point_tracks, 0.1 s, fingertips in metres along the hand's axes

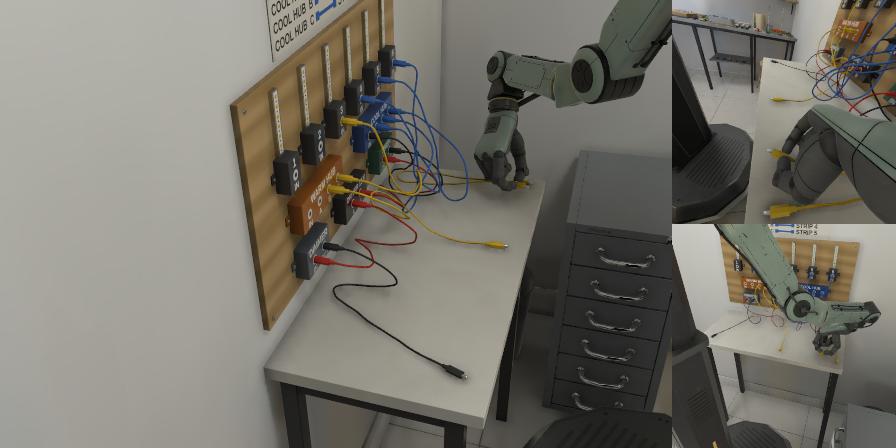R 386 -78 1504, 37 89 26, -69 45 -57, 0, tips 23 44 128, 24 69 130, 8 54 75, -14 52 67. Base. Camera 780, -6 -85 -53
0: (497.2, 135.0, 1.473)
1: (517.2, 184.7, 1.510)
2: (512.1, 188.6, 1.498)
3 thumb: (0.023, 0.044, 0.128)
4 index: (0.024, 0.069, 0.130)
5 middle: (0.008, 0.054, 0.075)
6 ring: (-0.014, 0.052, 0.067)
base: (0.000, 0.000, 0.000)

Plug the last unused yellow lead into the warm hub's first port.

0: (497.2, 134.6, 1.473)
1: (517.2, 184.3, 1.509)
2: (512.2, 188.2, 1.498)
3 thumb: (0.024, 0.053, 0.124)
4 index: (0.026, 0.060, 0.125)
